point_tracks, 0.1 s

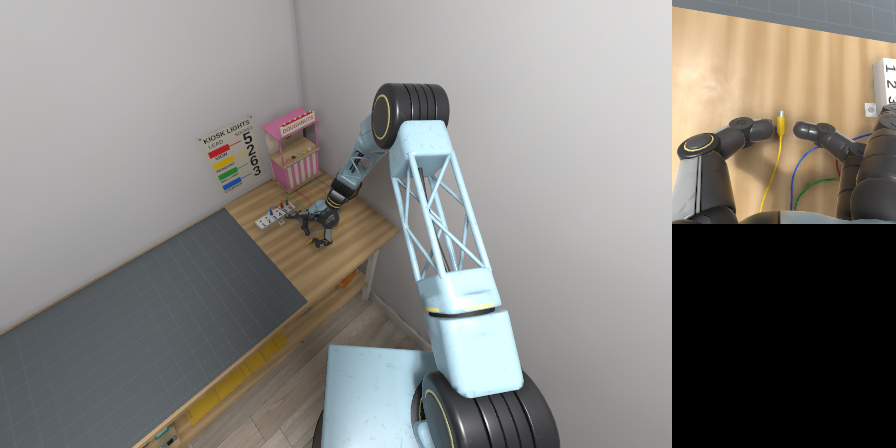R -101 55 1139, -49 70 52, -64 -69 33, 22, tips 0 -24 158, 30 122 159, 0 21 160, -30 124 157. Camera 968, 0 -60 -80
0: (323.6, 215.0, 1.077)
1: (312.6, 240.9, 1.132)
2: (305.9, 233.3, 1.147)
3: (0.000, -0.024, 0.158)
4: (0.030, 0.122, 0.159)
5: (0.000, 0.021, 0.160)
6: (-0.030, 0.124, 0.157)

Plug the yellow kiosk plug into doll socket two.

0: (323.1, 215.0, 1.078)
1: (312.2, 240.9, 1.133)
2: (305.5, 233.4, 1.147)
4: (0.030, 0.125, 0.156)
5: (0.000, 0.022, 0.160)
6: (-0.030, 0.124, 0.158)
